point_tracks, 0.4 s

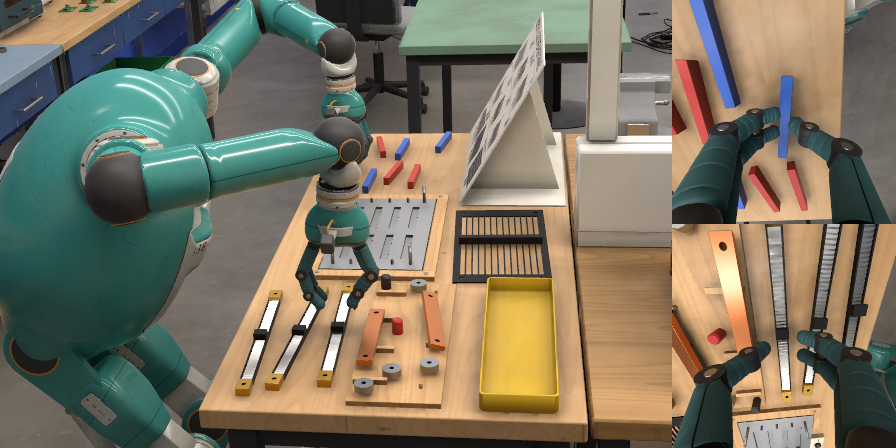R 0 105 1610, -1 91 40, -99 -7 12, 28, tips 0 -24 145, 12 22 147, -12 22 147. L 25 -129 2263, 10 92 37, -93 -5 37, 7, tips 0 13 145, 12 -11 146, -12 -11 146. Base. Camera 779, -6 -92 -39
0: (336.3, 219.6, 1.561)
1: (351.9, 297.4, 1.607)
2: (318.6, 294.9, 1.613)
3: (0.000, -0.024, 0.145)
4: (0.012, 0.022, 0.147)
5: (-0.012, 0.022, 0.147)
10: (341.5, 102.0, 2.219)
11: (341.2, 159.0, 2.268)
12: (353.6, 159.3, 2.258)
13: (0.000, 0.013, 0.145)
14: (0.012, -0.011, 0.146)
15: (-0.012, -0.011, 0.146)
base: (0.000, 0.000, 0.000)

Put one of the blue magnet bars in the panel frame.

0: (336.3, 219.7, 1.561)
1: (352.1, 297.4, 1.607)
2: (318.4, 294.9, 1.613)
10: (342.5, 81.6, 2.173)
11: (343.8, 140.5, 2.220)
12: (353.3, 140.6, 2.213)
13: (0.000, -0.005, 0.136)
14: (0.012, 0.002, 0.141)
15: (-0.012, 0.002, 0.141)
